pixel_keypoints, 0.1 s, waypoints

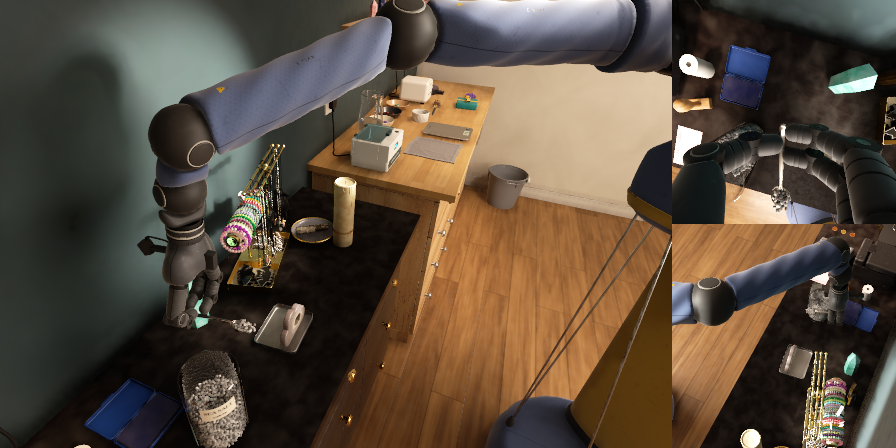R -267 169 736, -11 84 52, 19 -50 84, 0, tips 0 -13 159, 15 10 160, -15 9 160. Camera 1540, 3 -83 -56

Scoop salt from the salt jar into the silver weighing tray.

R364552544366630539372616544t500504497i500499500m500497498
